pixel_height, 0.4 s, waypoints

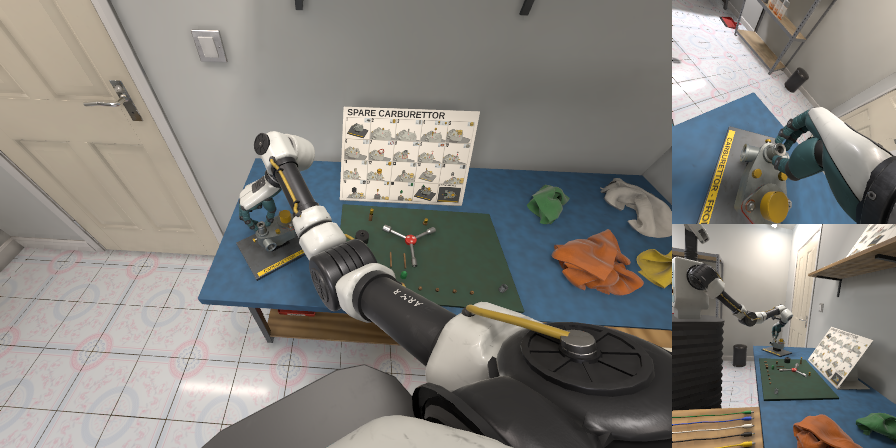R -198 567 484, -6 100 -3, -96 -6 -27, 15, tips 15 30 124, 24 61 126, 6 59 125, -10 41 59, -21 41 54. Base. Head -26 49. Camera 694, 0 76 65, 100 -1 0

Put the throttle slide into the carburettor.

R260225116500500500486t501507498i499495499m500500500r499500500l500500500 B500500500 E501500
